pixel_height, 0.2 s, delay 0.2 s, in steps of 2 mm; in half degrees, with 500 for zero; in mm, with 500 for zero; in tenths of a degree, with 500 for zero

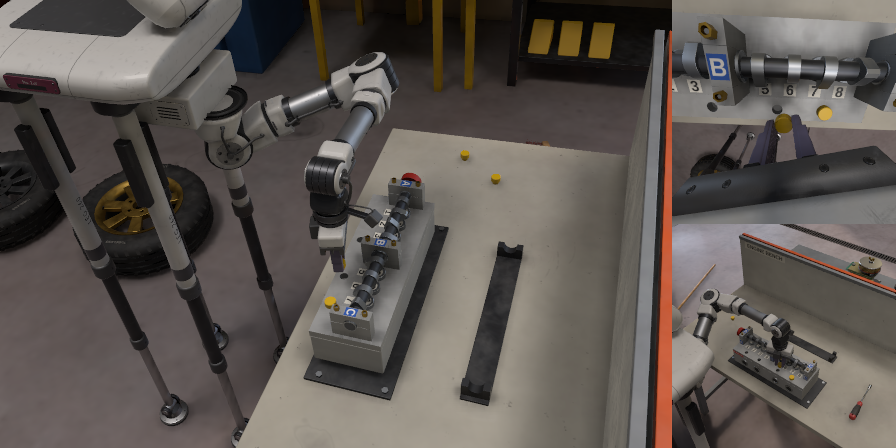R -104 1003 973, 0 100 0, -8 0 -100, 22. Base. Camera 1997, -7 68 73, 99 11 0

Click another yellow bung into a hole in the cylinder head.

R341264484500501500490 B500500500
